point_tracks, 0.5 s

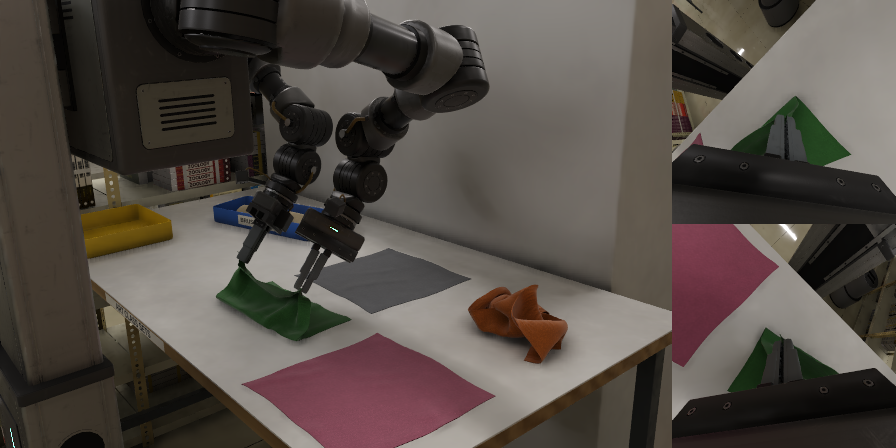R -57 104 1131, -47 87 -13, -87 -48 -5, 2. L -177 62 1286, -48 87 -13, 18 24 95, 2. Base. Camera 514, -4 -96 -29
0: (335.2, 222.7, 1.147)
1: (307.6, 286.9, 1.132)
2: (296.2, 280.6, 1.131)
10: (274.3, 201.5, 1.302)
11: (245.7, 255.9, 1.297)
12: (242.2, 253.7, 1.275)
base: (0.000, 0.000, 0.000)

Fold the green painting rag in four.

0: (349.1, 230.9, 1.169)
1: (325.4, 295.0, 1.163)
2: (315.8, 290.7, 1.156)
10: (287.1, 208.8, 1.325)
11: (263.9, 264.3, 1.324)
12: (258.4, 261.9, 1.307)
